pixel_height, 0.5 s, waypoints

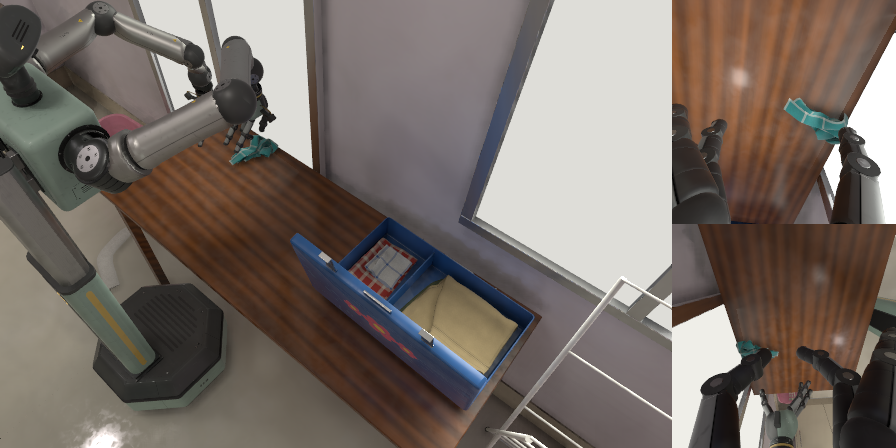R -253 1094 1180, -5 100 4, -65 -1 -76, 28, tips 0 -24 145, 23 102 129, 0 22 146, -23 102 129. L -449 1268 1389, 1 100 0, 53 -1 85, 126, tips 0 75 145, 23 -101 130, 0 -74 147, -23 -101 130. Base. Camera 1452, 0 80 60, 100 0 0

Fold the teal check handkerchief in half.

R255131358500500500501t500500500i500501500m500501500r500501500 L214128175500505499475t500485499i500499499m500518499r500498499 B500500500
